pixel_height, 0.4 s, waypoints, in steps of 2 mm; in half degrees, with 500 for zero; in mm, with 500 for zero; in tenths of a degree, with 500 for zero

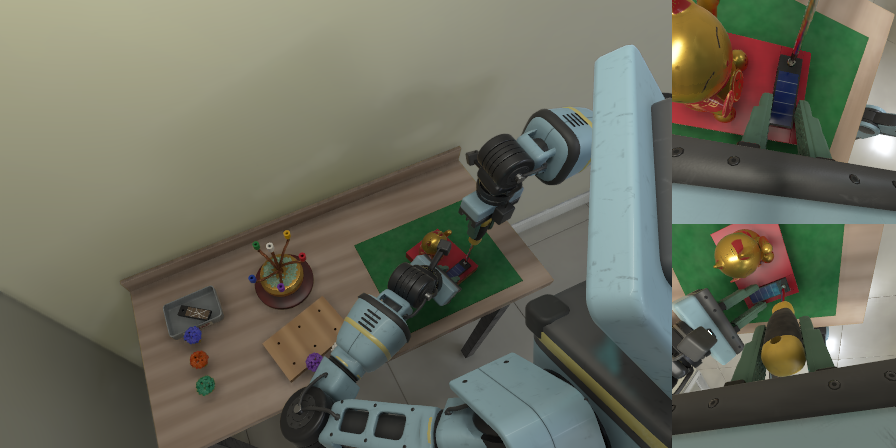R 249 786 471, 1 100 -2, 86 1 51, 33. L 203 943 437, 53 73 43, 61 2 -79, 25. Base. Camera 1769, -6 84 53, 100 7 0

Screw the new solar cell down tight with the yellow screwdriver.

R479228489500442500482 L448275413500500500494
